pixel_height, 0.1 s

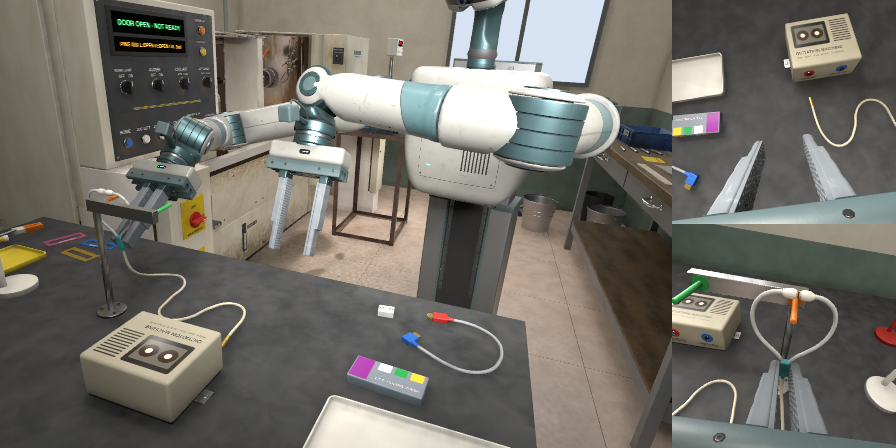R -358 323 711, -26 57 -78, -95 -1 31, 13. L -57 296 655, -14 91 -39, -94 0 35, 51. Base. Camera 442, 2 36 93, 100 -5 0

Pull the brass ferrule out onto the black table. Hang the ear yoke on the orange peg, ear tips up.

R124242110500500500487 L292244147 B500500500
